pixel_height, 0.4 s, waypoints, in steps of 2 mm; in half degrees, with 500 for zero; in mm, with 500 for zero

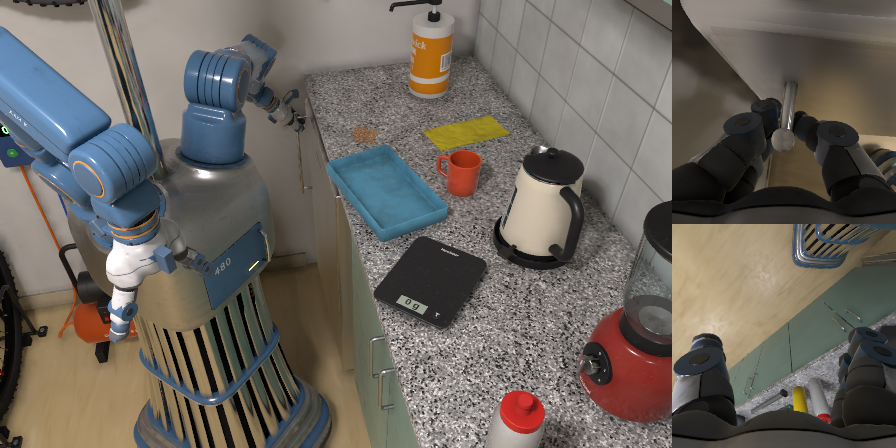R -262 593 536, 0 100 0, 56 0 83, 115, tips 0 -72 116, 15 70 117, -15 70 117. L -165 1057 1702, 60 77 23, 36 0 -93, 4, tips 0 15 116, 15 -10 121, -15 -14 121. Camera 1826, -2 66 75, 100 3 0

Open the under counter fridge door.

L297124385500500500496t500483489i500515490m500518489
